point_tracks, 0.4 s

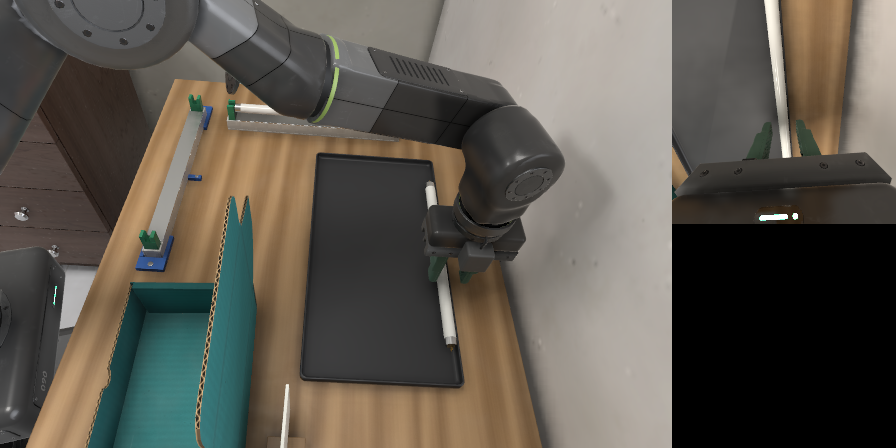R 160 68 615, -7 59 80, 100 6 4, 34. Camera 567, 7 -59 -80
0: (477.0, 220.5, 0.519)
1: (429.9, 270.4, 0.614)
2: (467.6, 272.7, 0.616)

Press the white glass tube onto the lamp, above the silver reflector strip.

0: (473.6, 225.2, 0.527)
1: (427.5, 273.8, 0.622)
2: (464.8, 276.1, 0.624)
